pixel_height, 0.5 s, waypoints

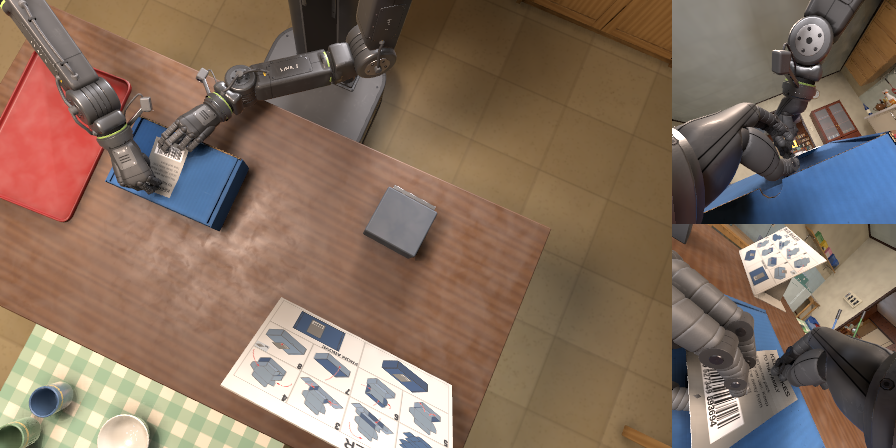R -376 957 210, 8 98 -20, 36 -22 -91, 0, tips 13 46 100, 19 38 104, 5 39 103, -8 36 47, -18 35 43. L -347 944 288, -71 43 -56, 16 87 47, 23, tips 12 -20 104, 20 -55 105, 6 -55 105, -8 -34 52, -18 -33 47. Base. Camera 1047, 1 99 13, 100 -1 0

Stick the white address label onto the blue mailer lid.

R155182083501500501500t497494500i503502502m499501503r499500501l501500500 L168144103500500500501t501500501i500500500m499500501r500500503l500500502 B500500500
